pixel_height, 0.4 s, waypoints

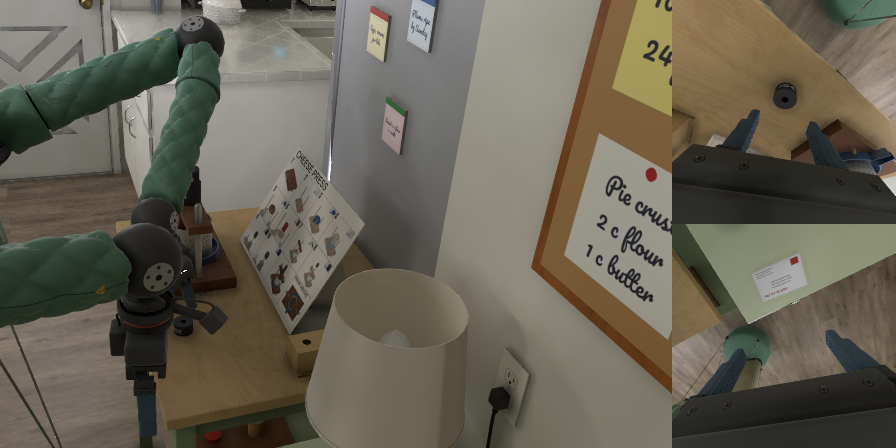R -187 665 705, 0 100 0, 17 0 -99, 110. L -251 875 1222, 18 96 19, -70 0 71, 66. Base. Camera 968, 4 48 87, 100 -9 0

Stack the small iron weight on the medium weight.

R150392303500500500500 L182320025499497500500 B500500500
